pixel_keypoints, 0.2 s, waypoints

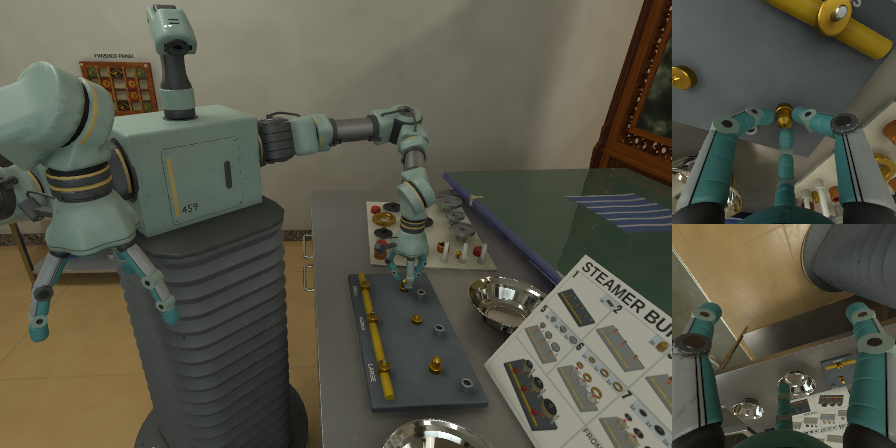R -281 98 509, -3 89 45, 72 -30 62, 142, tips 0 -82 147, 71 41 147, -71 41 147. L 179 144 1029, -2 89 45, -83 -27 49, 22, tips 0 19 146, 15 -13 146, -18 -6 146. Base. Camera 641, 2 -89 -45

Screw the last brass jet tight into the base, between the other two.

R256487500205656500341577500 L577502492563561492581568494t500502501i502501500m499496501 B500500500
